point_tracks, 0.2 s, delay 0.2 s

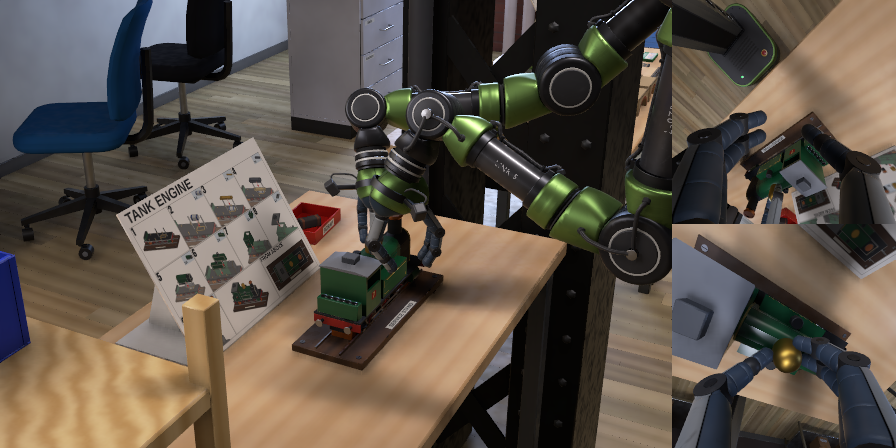R 65 30 1712, 0 84 54, -13 -53 84, 24, tips 0 -20 145, 12 18 146, -12 25 147. L 113 55 1473, 15 88 45, -96 25 -15, 38, tips 0 28 146, 12 -27 147, -12 -27 147. Base. Camera 1756, -2 -91 -42
0: (372.2, 182.5, 1.648)
1: (372.9, 246.3, 1.694)
2: (368.9, 233.0, 1.731)
3: (0.000, -0.020, 0.145)
4: (0.012, 0.018, 0.146)
5: (-0.012, 0.025, 0.147)
10: (397.6, 189.3, 1.419)
11: (389.5, 262.5, 1.469)
12: (424.4, 253.2, 1.477)
13: (0.000, 0.028, 0.146)
14: (0.012, -0.027, 0.147)
15: (-0.012, -0.027, 0.147)
base: (0.000, 0.000, 0.000)

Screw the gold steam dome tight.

0: (381.6, 159.0, 1.636)
1: (382.7, 226.4, 1.675)
2: (378.7, 208.6, 1.726)
3: (0.000, -0.029, 0.145)
4: (0.012, 0.029, 0.146)
5: (-0.012, 0.030, 0.147)
10: (398.7, 188.7, 1.419)
11: (390.5, 261.9, 1.469)
12: (425.3, 252.7, 1.477)
14: (0.012, -0.028, 0.147)
